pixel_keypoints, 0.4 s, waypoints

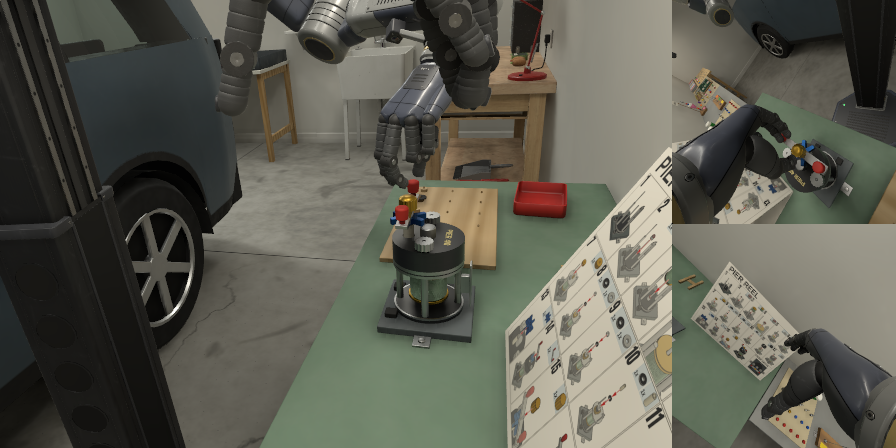R 4 -71 250, 8 91 42, 99 -4 -11, 96, tips 15 -12 123, 21 106 124, 4 106 125, -13 107 122, -28 104 102. L 96 -69 656, 8 91 41, 72 -34 61, 28, tips 15 -25 124, 24 -68 125, 6 -68 126, -10 -40 66, -21 -39 60. Base. Camera 1288, -8 -91 -42

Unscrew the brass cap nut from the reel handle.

R486057499 L569335529t500500500m501500500r500500500l500500500 B500500500
